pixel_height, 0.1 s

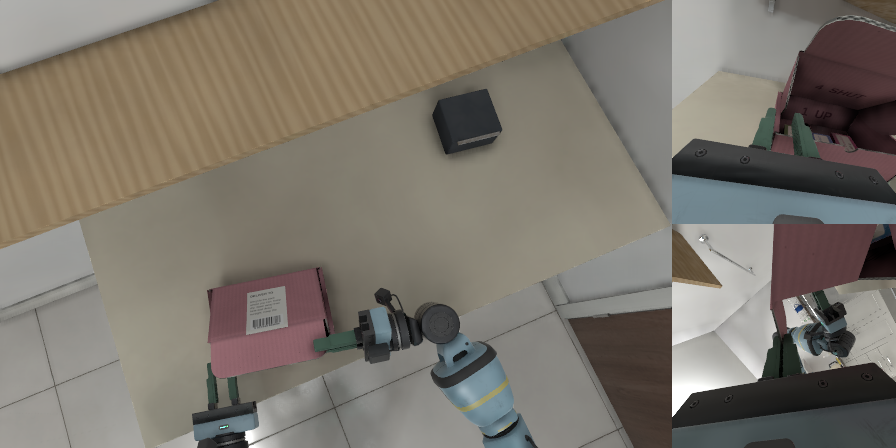R -20 867 -4, -98 0 -20, 8 91 -40, 2. L -215 966 -44, -19 8 98, 98 -1 19, 24. Base. Camera 1069, 1 97 24, 100 -1 0

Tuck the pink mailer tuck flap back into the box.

R320345201500500499499 L216350101500502502500 B500500500
